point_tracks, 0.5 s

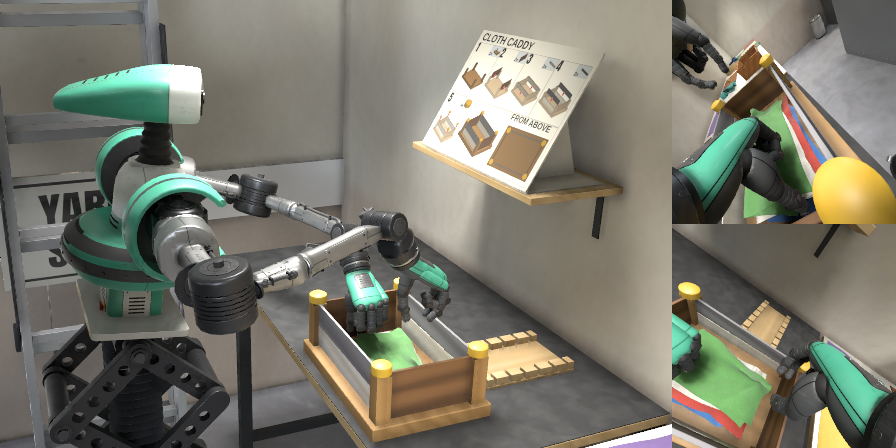R 153 168 1496, -10 91 39, 92 -6 38, 31, tips 15 24 124, 23 69 125, 6 70 125, -10 40 66, -22 39 60. L 52 238 1683, 1 96 26, -36 -24 90, 37, tips 15 12 123, 20 -36 72, 6 -43 74, -10 -40 66, -22 -39 61. Base. Camera 1660, 2 -94 -34
0: (426.3, 255.1, 1.449)
1: (404.9, 314.1, 1.486)
2: (428.8, 311.3, 1.506)
3: (0.015, 0.024, 0.124)
4: (0.023, 0.069, 0.125)
5: (0.006, 0.070, 0.125)
6: (-0.010, 0.040, 0.066)
7: (-0.022, 0.039, 0.060)
10: (359.8, 282.2, 1.652)
11: (354.5, 331.1, 1.709)
12: (364.9, 341.1, 1.658)
13: (0.015, 0.012, 0.123)
14: (0.020, -0.036, 0.072)
15: (0.006, -0.043, 0.074)
16: (-0.010, -0.040, 0.066)
17: (-0.022, -0.039, 0.061)
base: (0.000, 0.000, 0.000)

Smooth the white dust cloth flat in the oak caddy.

0: (426.4, 255.1, 1.449)
1: (405.0, 314.1, 1.486)
2: (428.8, 311.3, 1.506)
4: (0.024, 0.070, 0.125)
5: (0.006, 0.070, 0.126)
7: (-0.021, 0.039, 0.060)
10: (359.7, 286.9, 1.656)
11: (354.3, 335.5, 1.713)
12: (364.5, 345.6, 1.662)
14: (0.020, -0.035, 0.072)
